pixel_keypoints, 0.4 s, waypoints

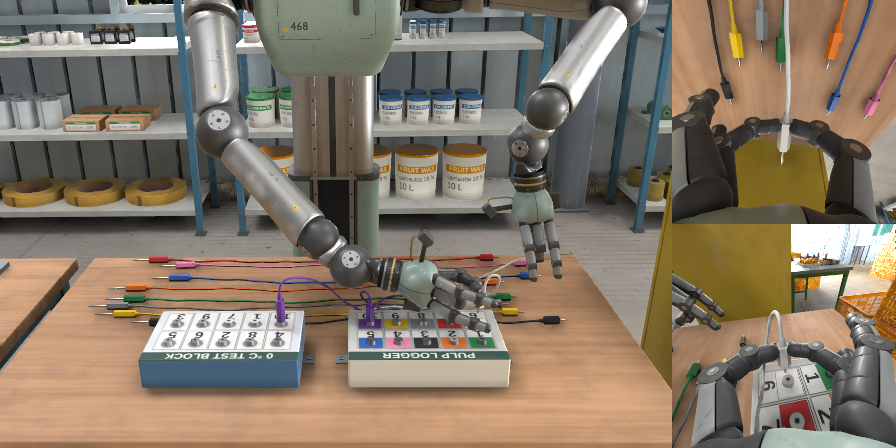R 254 120 1165, 97 19 -12, -18 35 -92, 7, tips 0 -14 129, 23 76 146, 0 11 131, -23 76 146. L 396 70 1355, 14 95 29, 2 -29 96, 7, tips 0 15 129, 23 -78 145, 0 -10 131, -23 -79 145. Base. Camera 671, -2 -92 -38

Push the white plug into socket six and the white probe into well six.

R576580500645599497645606503t500512492i500501499m500481487r500501499 L692465500695548498697553503t500489493i500500500m500518488r500500500 B500500500
